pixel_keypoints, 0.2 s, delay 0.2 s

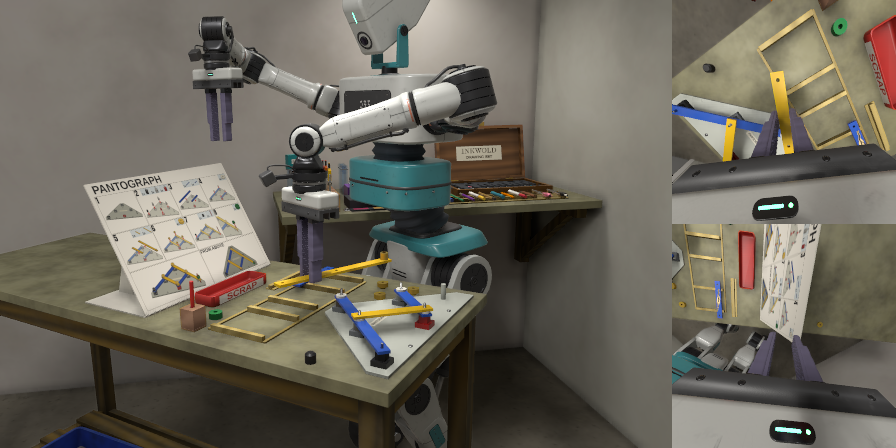R -292 -223 1484, 2 98 21, -84 -10 53, 31. L -49 98 1139, 1 98 21, -60 -16 78, 20. Base. Camera 435, -2 -98 -22

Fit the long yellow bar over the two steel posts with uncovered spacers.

R382296500392368500378368500 L517479530515565524520569536 B500500500
